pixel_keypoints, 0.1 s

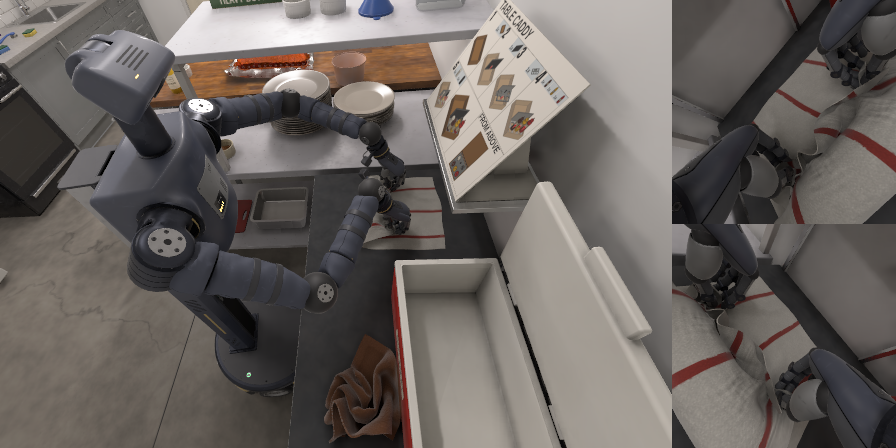R 185 5 1025, -3 64 76, 96 -19 21, 0, tips 16 43 123, 21 57 125, 4 58 125, -13 53 122, -28 55 109. L 198 -137 1137, -4 58 81, -94 -29 16, 0, tips 16 -44 122, 21 -58 126, 4 -55 124, -13 -51 121, -27 -53 109. Base. Camera 848, -9 -62 -78

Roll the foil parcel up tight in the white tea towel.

R561464502552503502557501502t501516493i499488495m500496499r500500500l500500500 L558408503550443502555445502t501486494i500513495m501503499r500500500 B500500500
